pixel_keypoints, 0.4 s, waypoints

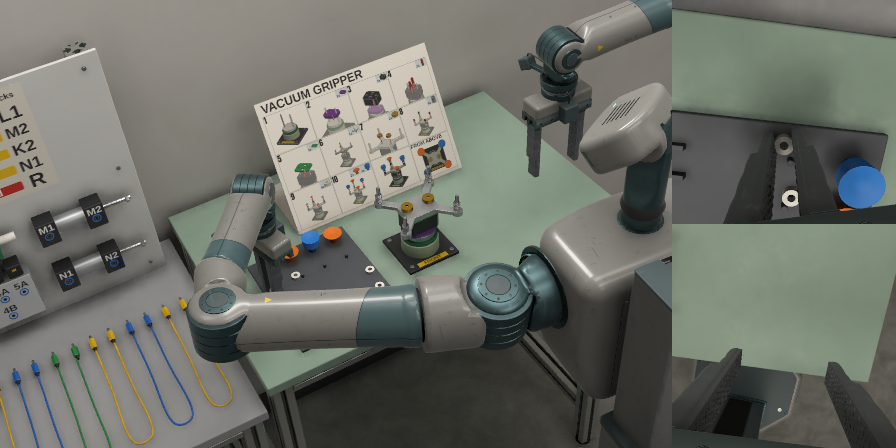R 437 -127 1829, 11 74 67, 89 -37 27, 84. L -129 132 1870, 10 74 67, -67 -44 59, 17. Base. Camera 1355, -11 -74 -67

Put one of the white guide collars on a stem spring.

L435491475440553474446560479 B500500500
